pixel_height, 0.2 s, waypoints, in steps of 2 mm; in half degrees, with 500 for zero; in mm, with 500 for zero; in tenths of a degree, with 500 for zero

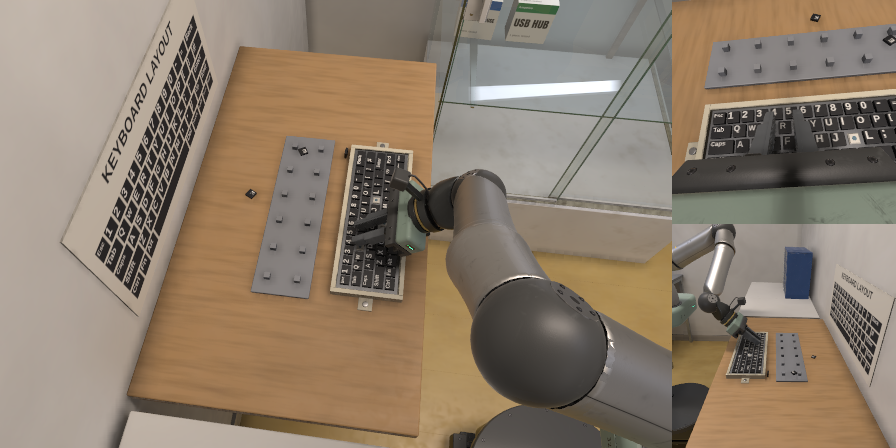R 39 770 421, -74 67 10, 13 0 99, 21. Base. Camera 1652, -1 87 49, 100 1 0

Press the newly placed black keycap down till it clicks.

R363230443500500500479 B500500500
